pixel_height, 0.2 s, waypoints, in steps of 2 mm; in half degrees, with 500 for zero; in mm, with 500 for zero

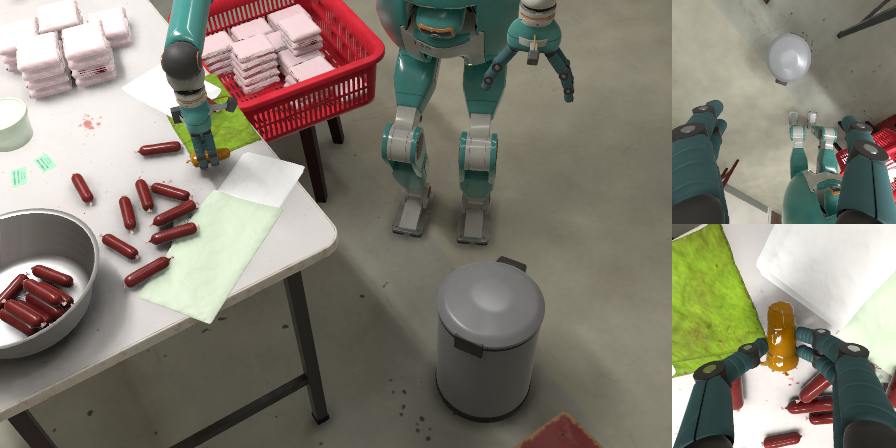R -355 1057 1173, 0 100 0, 24 0 -97, 28, tips 0 -24 145, 12 19 146, -12 21 147. L 275 902 1130, 0 100 0, -97 0 25, 126, tips 0 75 145, 12 -74 147, -12 -74 147. Camera 1848, -6 74 67, 100 8 0

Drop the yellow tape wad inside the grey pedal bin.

R204144410500500500485t500513496i500491497m500489496 L527086473
